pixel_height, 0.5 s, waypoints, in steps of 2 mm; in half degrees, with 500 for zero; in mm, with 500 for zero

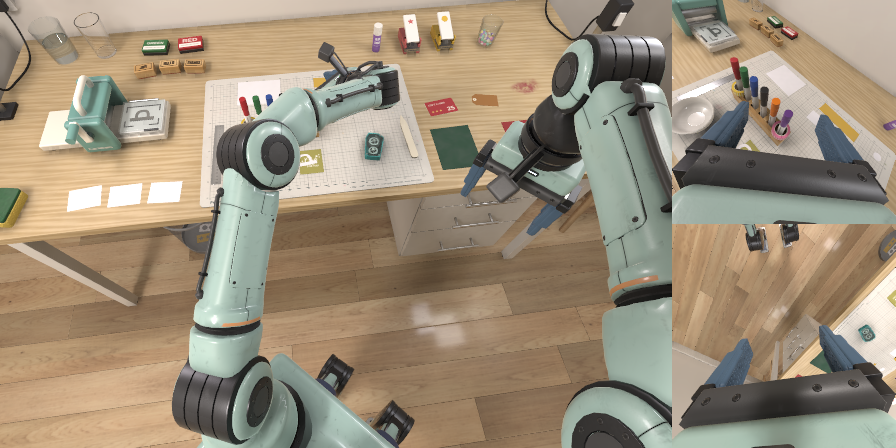R 239 451 266, 0 100 0, -79 0 61, 94. L -51 605 663, -60 55 58, 68 -3 73, 94. Camera 1529, 0 89 46, 100 0 0

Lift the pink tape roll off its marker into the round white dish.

R501203539 L317086461500502503500
